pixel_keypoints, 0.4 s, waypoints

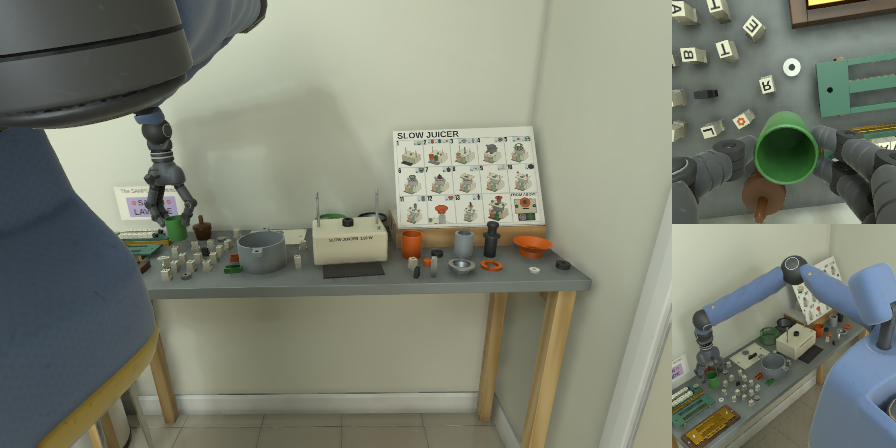R -491 -15 1090, 4 94 34, -97 -4 23, 47, tips 0 -35 176, 15 34 178, -15 35 178. Base. Camera 426, -4 -94 -33

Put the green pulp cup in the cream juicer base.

R365416419380479424363479419t500515496i500488497m500488497 B500500500
